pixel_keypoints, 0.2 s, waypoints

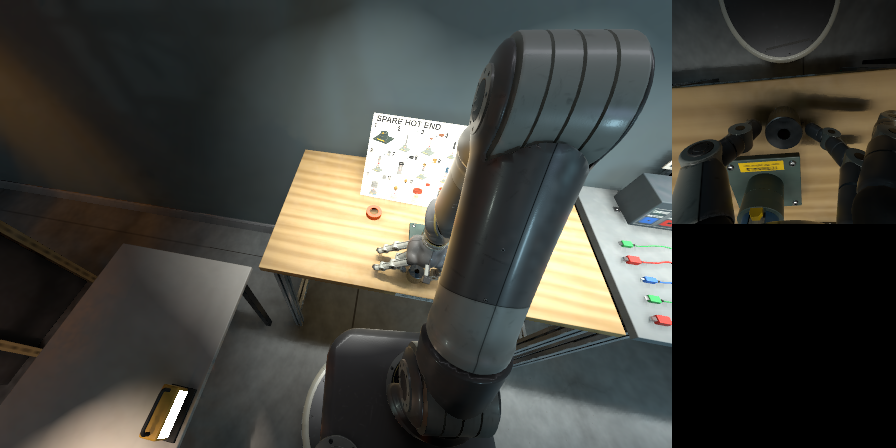R 250 147 837, 0 58 82, -95 -27 19, 59, tips 0 -43 176, 30 122 159, 0 40 178, -30 124 157. Base. Head 4 55. Camera 1606, 0 -58 -82

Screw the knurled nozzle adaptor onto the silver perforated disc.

R590541501590574502567565499t500505500i500503497m500495500r500500500 B500500500
